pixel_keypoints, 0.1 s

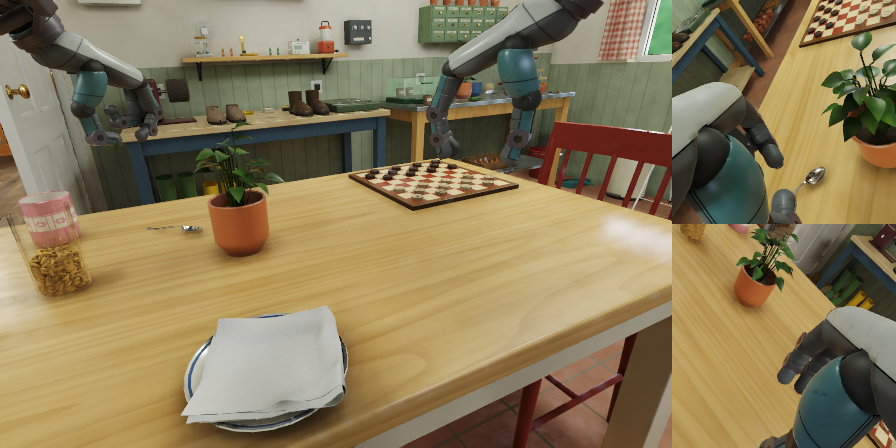R 181 -99 488, 4 92 39, -75 -23 62, 60, tips 21 18 154, 30 98 155, 6 98 155. L -336 -129 620, 5 92 39, -44 37 -82, 13, tips 24 -34 133, 26 -81 135, 8 -54 93. Camera 302, -4 -92 -38

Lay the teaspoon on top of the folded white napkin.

R657228544678383535617372544t500500500i500500500m500501500 L289282576300394576314389567t500499500i500500500m500500500
